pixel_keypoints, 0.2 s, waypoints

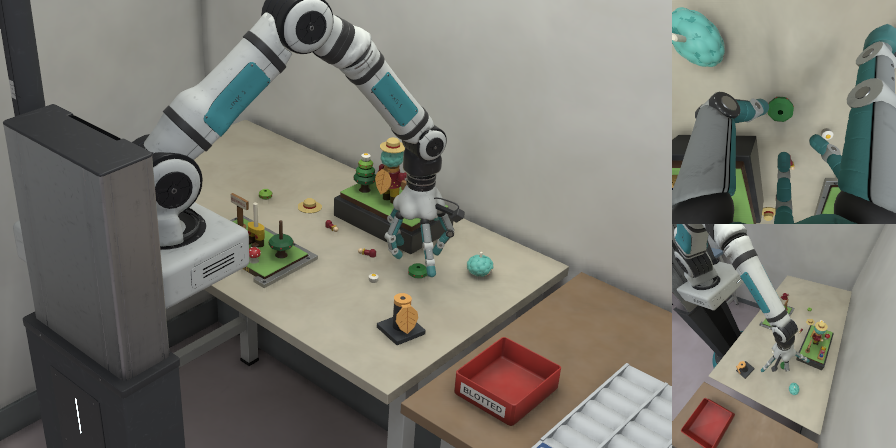R 169 49 2086, -2 86 51, -99 -8 9, 69, tips 0 -42 147, 111 -36 131, 25 34 147, -25 34 146, -113 -37 129. Base. Camera 1176, 2 -86 -51

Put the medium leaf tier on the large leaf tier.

R584475506600550507562546505t500500500i502499498m500500500r500500500l500500500 B500500500
